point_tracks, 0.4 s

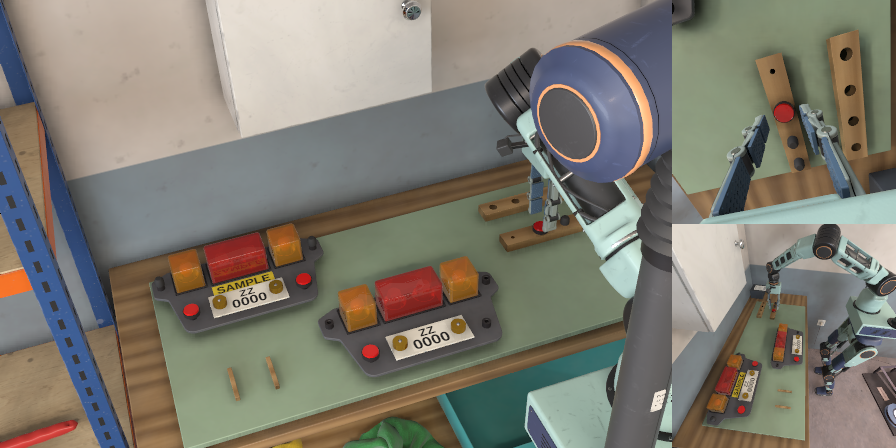R 403 -23 1702, 9 76 65, -30 -60 74, 46. Base. Camera 1187, -8 -76 -64
0: (546.0, 161.9, 1.624)
1: (549.8, 221.5, 1.678)
2: (533.8, 201.3, 1.727)
base: (0.000, 0.000, 0.000)

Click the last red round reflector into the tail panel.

0: (544.8, 170.3, 1.638)
1: (548.6, 229.0, 1.692)
2: (532.7, 208.8, 1.741)
